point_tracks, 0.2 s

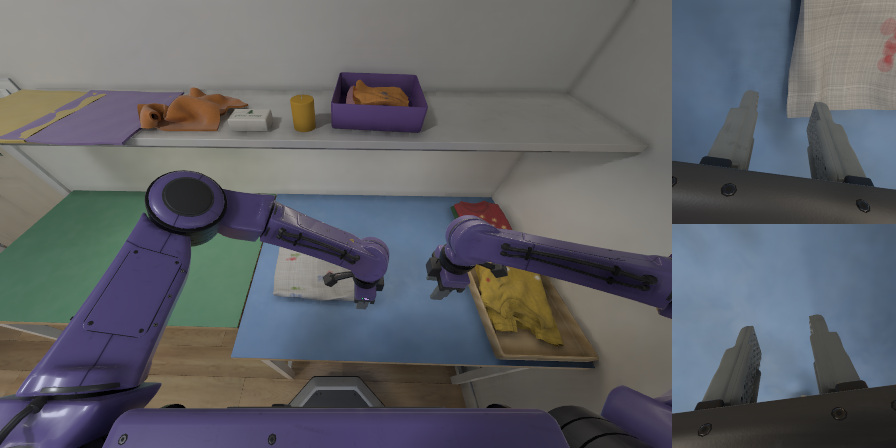R 258 162 584, 0 64 77, -8 76 -64, 42. L 72 206 636, 0 64 77, 6 -77 64, 42. Base. Head 0 50. Camera 661, 0 -64 -77
0: (452.4, 261.7, 0.492)
1: (431.7, 274.4, 0.604)
2: (436.5, 296.8, 0.564)
10: (364.5, 276.3, 0.544)
11: (360.0, 285.3, 0.656)
12: (360.4, 306.7, 0.616)
base: (0.000, 0.000, 0.000)
head: (0.000, 0.873)

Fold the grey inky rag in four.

0: (433.5, 262.9, 0.498)
1: (416.3, 275.2, 0.610)
2: (420.4, 297.5, 0.570)
10: (348.9, 269.5, 0.526)
11: (347.0, 279.9, 0.638)
12: (346.7, 301.6, 0.598)
